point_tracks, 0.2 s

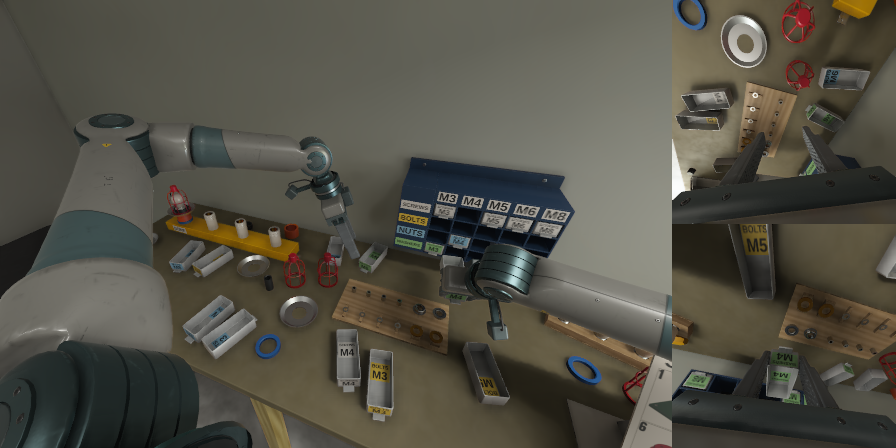R 291 167 646, 12 36 92, -98 -12 18, 51. L 43 53 708, 35 76 54, -7 -56 83, 68. Base. Head 38 34. Camera 629, 0 -83 -56
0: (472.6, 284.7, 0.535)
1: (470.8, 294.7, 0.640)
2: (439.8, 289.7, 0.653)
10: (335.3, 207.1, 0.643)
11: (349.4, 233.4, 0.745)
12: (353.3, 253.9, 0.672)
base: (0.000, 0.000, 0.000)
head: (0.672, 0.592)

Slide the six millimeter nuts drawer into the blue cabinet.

0: (470.5, 277.1, 0.554)
1: (468.5, 287.7, 0.658)
2: (442.9, 282.8, 0.671)
10: (333.2, 206.8, 0.673)
11: (336.9, 231.0, 0.783)
12: (352.5, 247.8, 0.719)
